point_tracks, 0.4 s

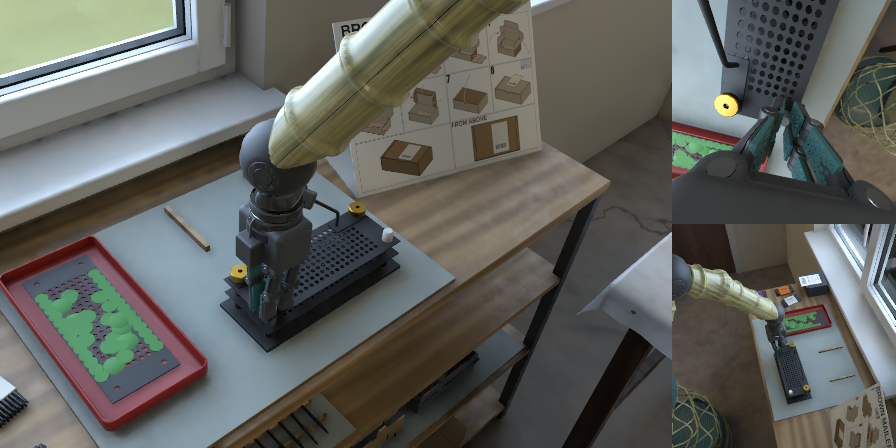R -86 97 948, -10 75 66, 68 53 -50, 11. Base. Camera 798, 9 -74 -66
0: (273.9, 229.5, 0.869)
1: (263.0, 289.5, 0.956)
2: (277.7, 303.0, 0.940)
base: (0.000, 0.000, 0.000)

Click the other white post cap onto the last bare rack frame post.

0: (274.1, 229.5, 0.869)
1: (258.8, 285.5, 0.960)
2: (282.4, 307.2, 0.936)
